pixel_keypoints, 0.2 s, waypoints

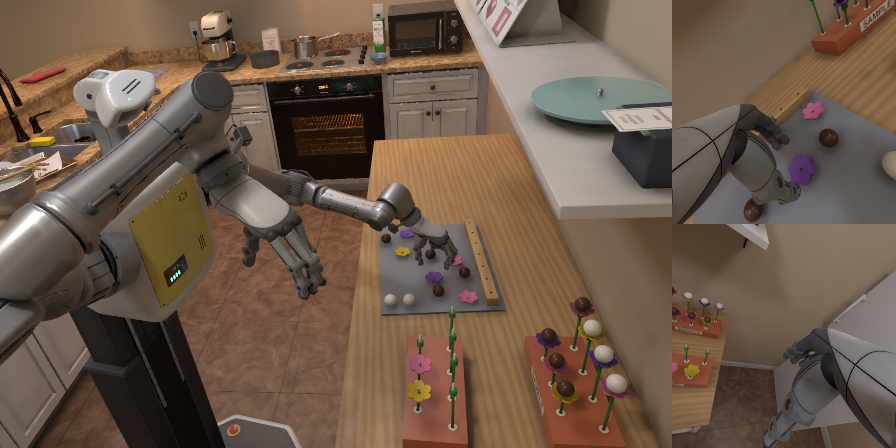R -77 63 723, 11 84 53, 80 24 -55, 104, tips 9 -10 133, 25 112 135, 7 113 135, -11 113 131. L 286 114 1475, 10 84 53, -97 -3 24, 58, tips 13 -14 134, 26 -88 136, 7 -88 135, -11 -44 71. Base. Camera 1776, -11 -84 -53

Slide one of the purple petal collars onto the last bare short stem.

R431456500415547500479583500t500500500i500500500 L596505499585556499608557500t500500500i500500500m500500500r500500500 B500500500
